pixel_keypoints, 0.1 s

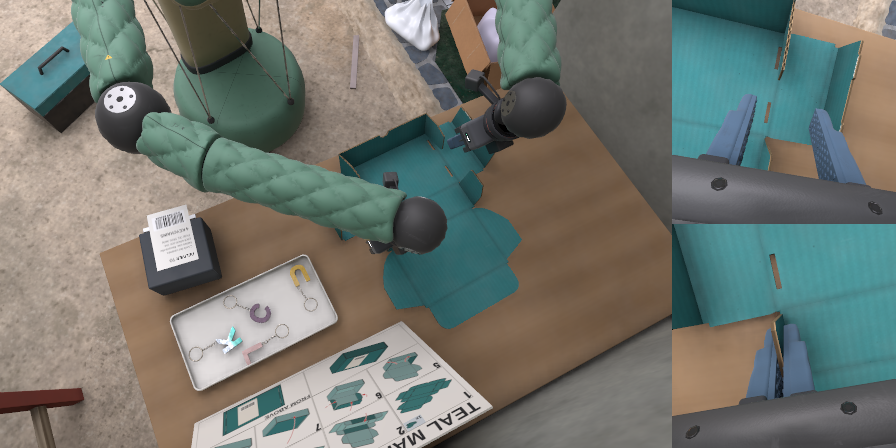R 90 14 863, -17 6 98, 88 -44 18, 3. L 254 -170 842, -19 1 98, 89 -43 17, 45. Base. Camera 849, 2 -33 -94

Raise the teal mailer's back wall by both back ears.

R562504500540512500547506499 L661348500 B500500500
